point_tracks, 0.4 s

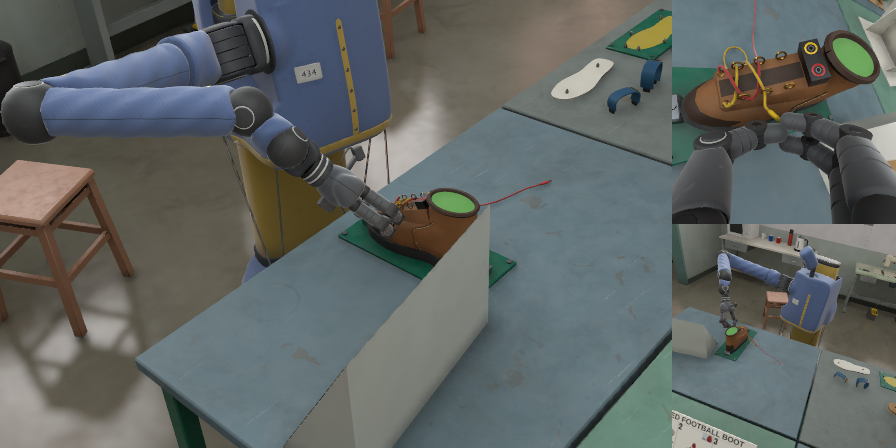R 107 5 1703, 74 55 39, 38 14 -92, 0, tips 0 -7 159, 15 5 160, -15 5 160. Base. Camera 1911, -9 -80 -59
0: (344.7, 190.7, 1.656)
1: (388.5, 225.0, 1.712)
2: (393.0, 226.5, 1.694)
3: (0.000, -0.007, 0.159)
4: (0.015, 0.005, 0.160)
5: (-0.015, 0.005, 0.160)
base: (0.000, 0.000, 0.000)

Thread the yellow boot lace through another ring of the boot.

0: (339.9, 203.7, 1.616)
1: (373.0, 242.1, 1.689)
2: (377.5, 246.2, 1.672)
3: (0.000, -0.005, 0.157)
4: (0.015, 0.002, 0.158)
5: (-0.015, 0.002, 0.158)
